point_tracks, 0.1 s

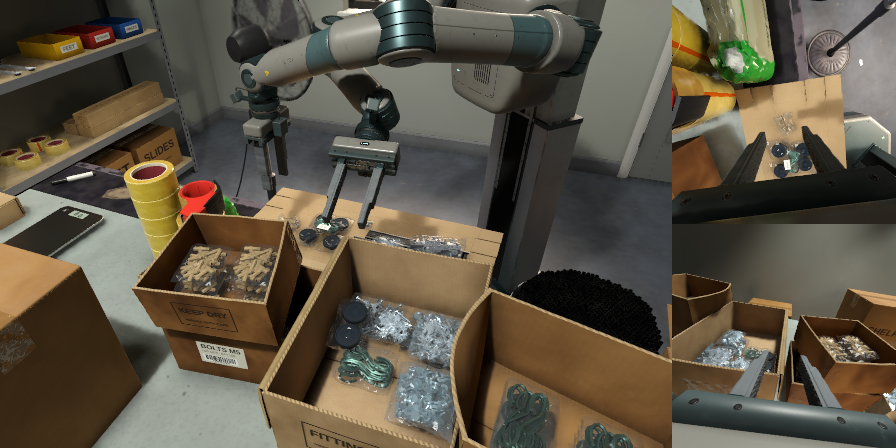R 16 -12 806, -29 86 -43, -94 -16 30, 56. L -151 -116 1114, 5 81 59, 42 -55 72, 65. Camera 714, -5 -81 -59
0: (361.2, 163.5, 0.858)
1: (363.8, 219.9, 0.795)
2: (324.3, 213.2, 0.818)
10: (267.9, 132.0, 1.044)
11: (283.0, 168.6, 1.145)
12: (265.4, 184.9, 1.084)

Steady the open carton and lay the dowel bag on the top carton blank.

0: (367.0, 137.6, 0.866)
1: (370.2, 191.5, 0.803)
2: (330.9, 185.8, 0.826)
10: (267.9, 132.1, 1.043)
11: (283.1, 168.6, 1.145)
12: (265.5, 184.9, 1.083)
